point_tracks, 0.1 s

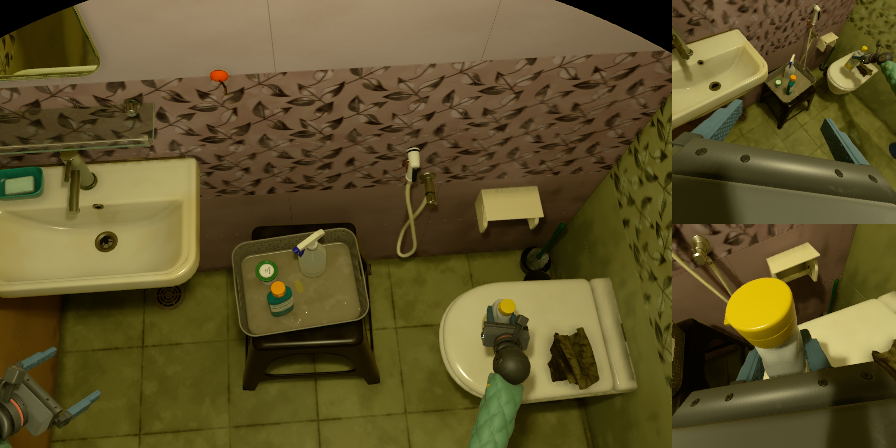R 436 234 1835, 7 -51 85, 99 10 -3, 45. L -492 282 1286, 46 -29 84, 75 63 -19, 110. Camera 2414, 1 -41 -91
0: (505.5, 341.1, 1.733)
1: (487.0, 310.0, 1.836)
2: (511.7, 312.5, 1.834)
10: (15.4, 407.7, 1.185)
11: (94.1, 398.1, 1.273)
12: (46.6, 351.2, 1.298)

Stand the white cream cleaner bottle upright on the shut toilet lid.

0: (517.3, 345.6, 1.749)
1: (500.9, 314.5, 1.853)
2: (524.2, 318.1, 1.850)
10: (15.4, 407.8, 1.185)
11: (94.1, 398.2, 1.273)
12: (46.7, 351.3, 1.299)
